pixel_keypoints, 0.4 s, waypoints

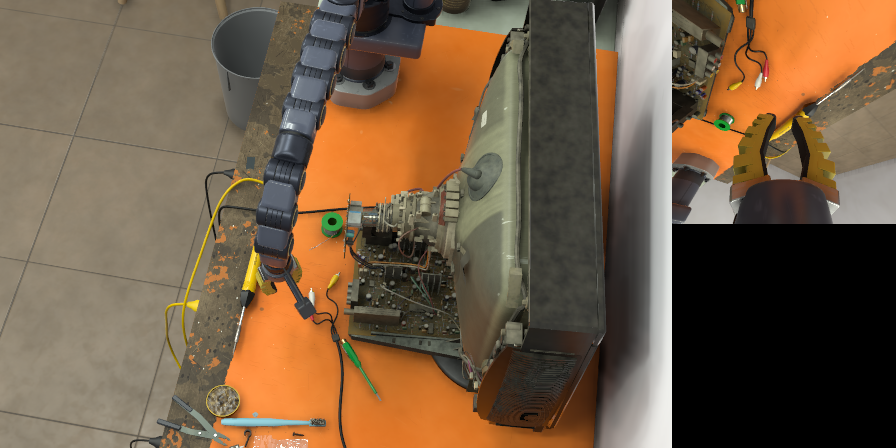R -92 94 1849, 1 38 92, -91 38 -15, 20. Camera 1752, 2 -52 -86

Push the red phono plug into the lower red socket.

R466585530478616528459626529
